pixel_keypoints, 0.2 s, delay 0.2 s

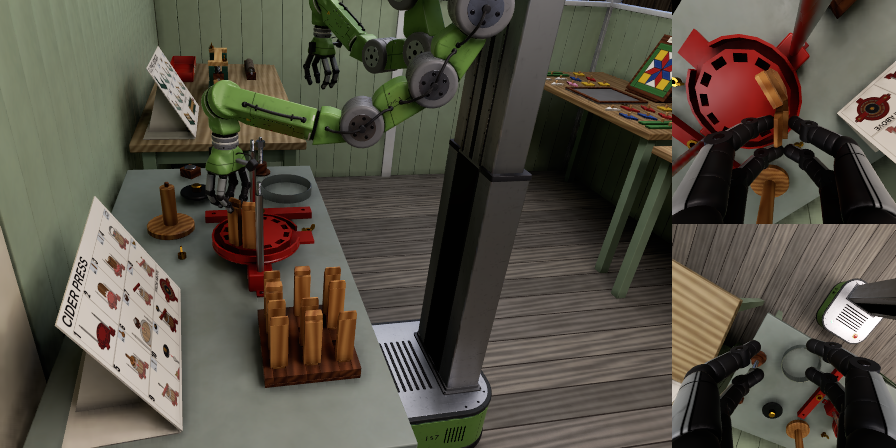R -52 -484 1772, -5 87 48, 69 38 -62, 50, tips 18 -33 147, 18 33 147, -18 33 146, -18 -32 146. L -261 -49 1257, -6 87 48, -55 38 -74, 13, tips 18 12 146, 18 -17 146, -18 -7 146, -18 8 146. Base. Camera 765, 6 -87 -48

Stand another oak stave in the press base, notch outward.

R485233500476283502492291498t500500500i500500500m500500500r500500500 L389377483384453480398443488t500508501i500494500m500489501r500510500 B500500500
